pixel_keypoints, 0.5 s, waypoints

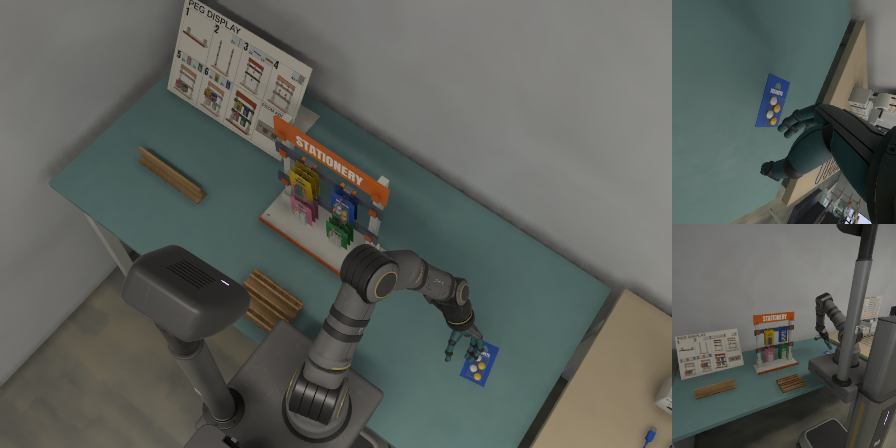R 293 316 1635, -26 89 37, 89 7 45, 48, tips 12 9 105, 21 70 106, 6 70 106. Base. Camera 2453, 4 -43 -90

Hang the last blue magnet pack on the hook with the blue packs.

R660668484629693527658709505t500500500i500500500m500500500 B500500500
